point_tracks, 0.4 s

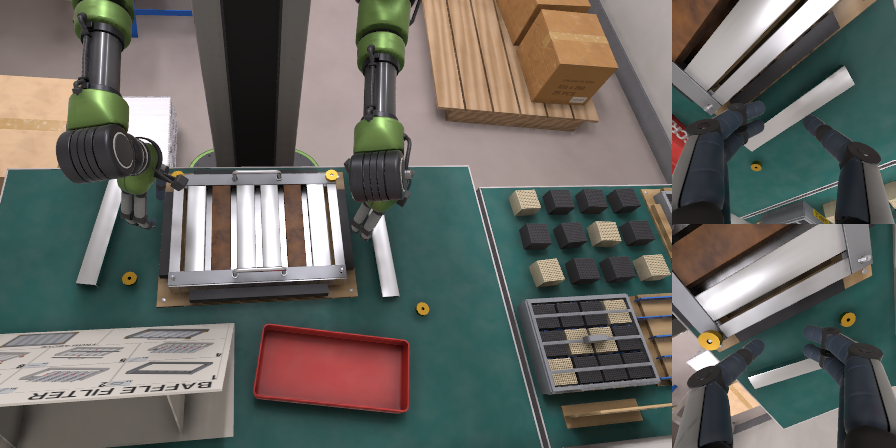R -337 -32 861, -14 53 84, -24 80 -55, 42, tips 0 -30 146, 12 29 146, -12 29 147. L 72 -9 914, -14 48 87, 60 -65 46, 42, tips 0 30 145, 12 -29 147, -12 -29 147. Base. Camera 877, 14 -45 -88
0: (137.5, 163.8, 0.760)
1: (159.1, 192.5, 0.878)
2: (143.6, 218.9, 0.844)
3: (0.000, -0.030, 0.146)
4: (0.012, 0.029, 0.146)
5: (-0.012, 0.029, 0.147)
10: (386.7, 184.6, 0.810)
11: (380.8, 208.2, 0.928)
12: (362.8, 228.9, 0.900)
13: (0.000, 0.030, 0.145)
14: (0.012, -0.029, 0.147)
15: (-0.012, -0.029, 0.147)
base: (0.000, 0.000, 0.000)

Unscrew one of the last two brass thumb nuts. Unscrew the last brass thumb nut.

0: (150.1, 146.6, 0.775)
1: (180.2, 180.4, 0.890)
2: (146.4, 188.7, 0.872)
3: (0.000, -0.030, 0.145)
4: (0.012, 0.029, 0.147)
10: (364.3, 156.6, 0.826)
11: (367.9, 194.0, 0.934)
12: (337.2, 188.4, 0.930)
15: (-0.012, -0.030, 0.147)
